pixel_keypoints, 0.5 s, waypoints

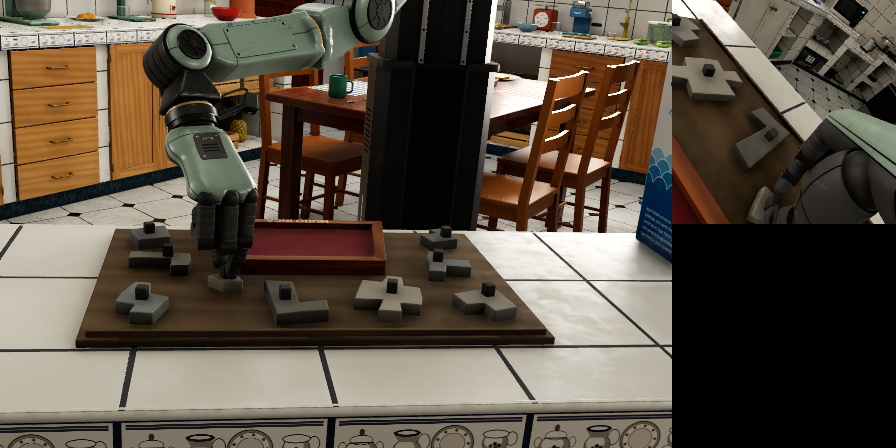R -137 44 1008, -6 95 31, 49 30 -82, 4, tips 20 40 149, 21 73 150, 8 53 90, -13 49 80. Base. Camera 1325, 6 -95 -31

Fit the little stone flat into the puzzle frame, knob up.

R391417501386553499392560503t500511497i501490498m500500496r500500497 B500500500
